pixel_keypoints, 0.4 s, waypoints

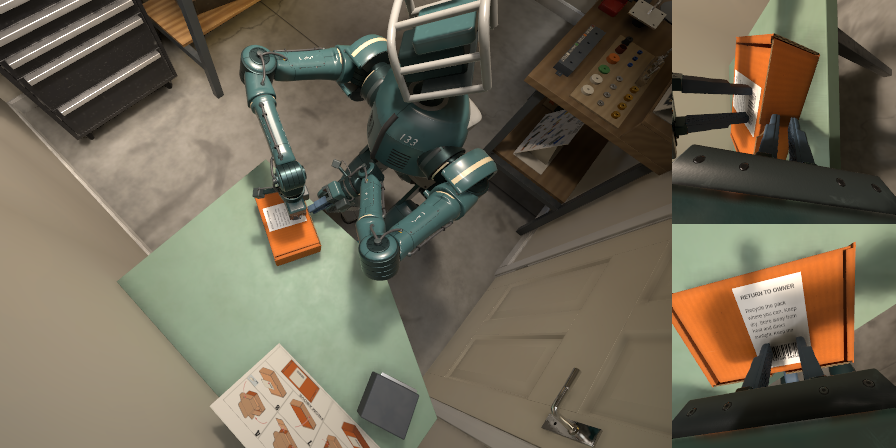R -129 -41 961, -10 35 93, -36 -89 29, 34. L -69 -47 1006, -82 44 37, 46 10 88, 14. Base. Camera 981, 8 -34 -94

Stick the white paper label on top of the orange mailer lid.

R460451508464488508458464508 L508449499480478503473475495 B500500500
